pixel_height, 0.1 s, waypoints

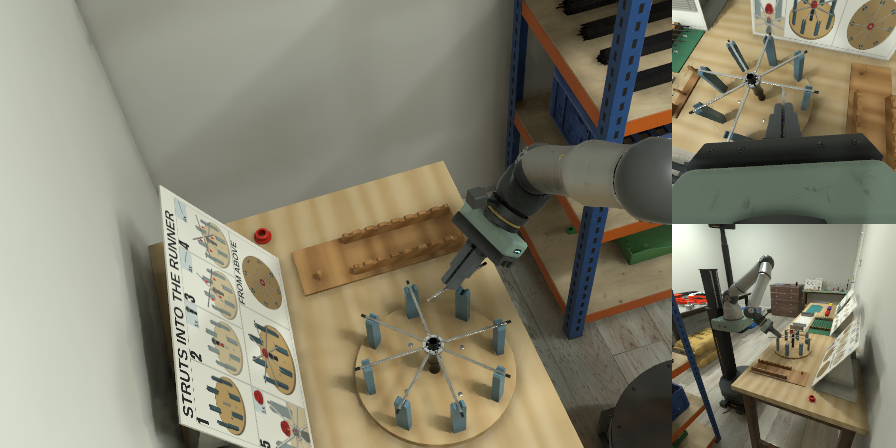R 53 1187 793, -63 66 -41, -55 0 83, 3. Base. Camera 1313, -9 79 61, 99 11 0

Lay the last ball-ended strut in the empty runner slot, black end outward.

R450290124499474500497 B500500500
